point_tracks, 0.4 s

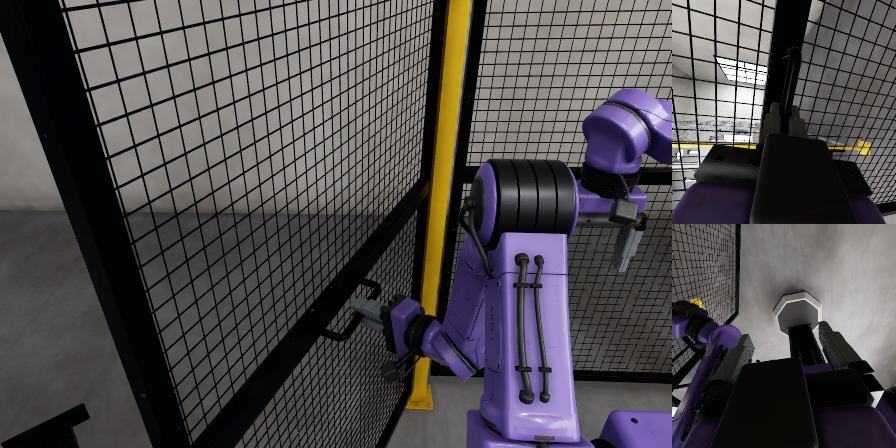R 371 54 712, 2 85 52, 100 1 -7, 94. L 45 159 881, -72 -18 67, 18 88 44, 14. Camera 1569, -2 -85 -52
0: (604.0, 187.5, 0.650)
1: (543.4, 258.2, 0.716)
2: (621.8, 259.6, 0.708)
10: (413.0, 329.9, 0.801)
11: (360.6, 315.8, 0.889)
12: (357.7, 301.1, 0.874)

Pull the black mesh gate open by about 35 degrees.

0: (604.6, 187.6, 0.649)
1: (543.7, 258.3, 0.716)
2: (622.1, 259.7, 0.708)
10: (445.4, 333.9, 0.794)
11: (386.3, 318.5, 0.873)
12: (384.8, 309.9, 0.864)
